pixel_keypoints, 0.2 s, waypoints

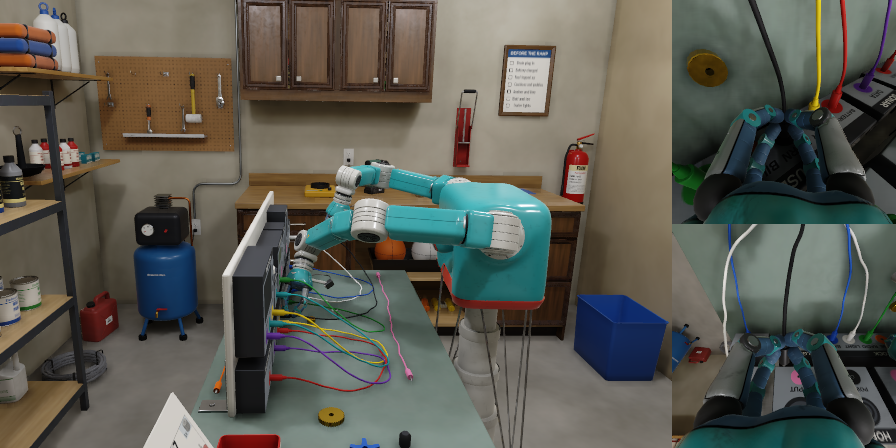R -16 46 1688, -27 94 23, -66 -1 -75, 7, tips 0 -6 121, 9 0 123, 0 14 123, -14 0 124. L -127 253 1400, -21 91 -36, 72 -11 -69, 10, tips 0 9 122, 9 0 122, 0 -14 123, -15 0 124. Base. Camera 626, 2 -97 -24

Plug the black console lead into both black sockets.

R503470500495519498492520503t500513491i476500483m500473483r527500483 L466572499457630502452630497t500485490i477500484m500526483r527500482 B500500500
